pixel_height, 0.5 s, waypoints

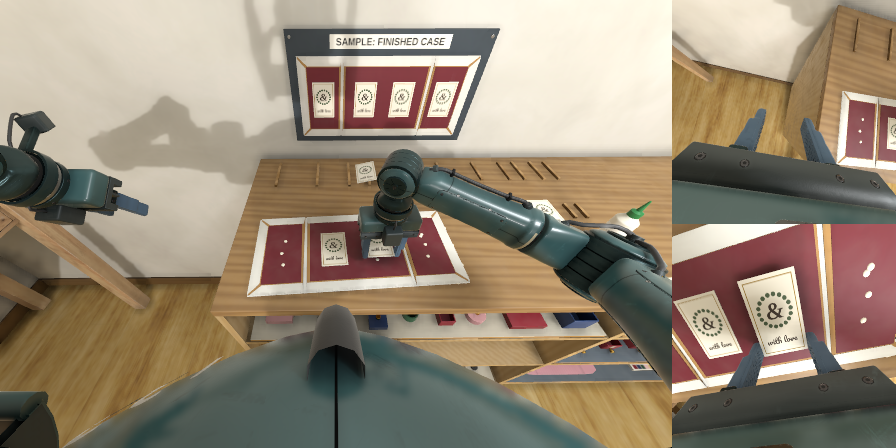R 99 449 324, -1 100 1, 100 1 6, 60. L -375 309 315, -1 86 51, 100 1 1, 50. Base. Head 0 48. Camera 484, 0 74 67, 100 0 0

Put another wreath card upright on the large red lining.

R379255015500499499498 L123208175 B500500500 E500500
